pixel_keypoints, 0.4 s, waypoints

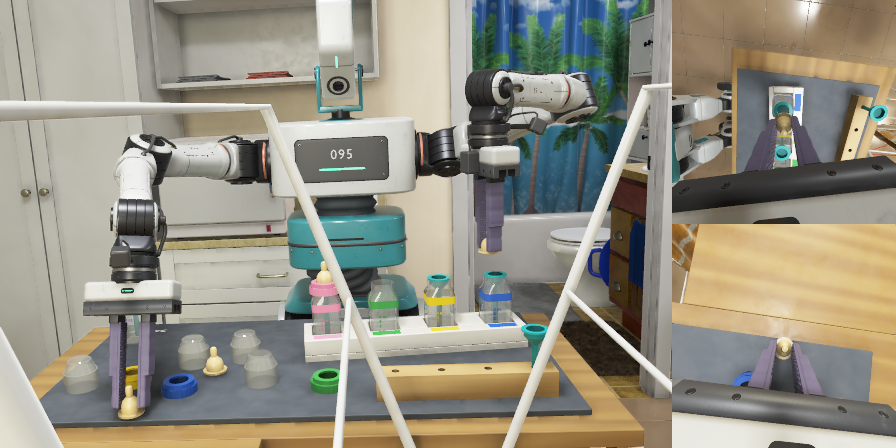R -291 248 896, 3 99 -16, -100 4 5, 25. L 263 32 1081, 5 98 18, 22 17 -96, 25. Base. Camera 1285, -5 -98 -18

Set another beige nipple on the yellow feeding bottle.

R298632500310758500282759500 L657449508662556510651548505
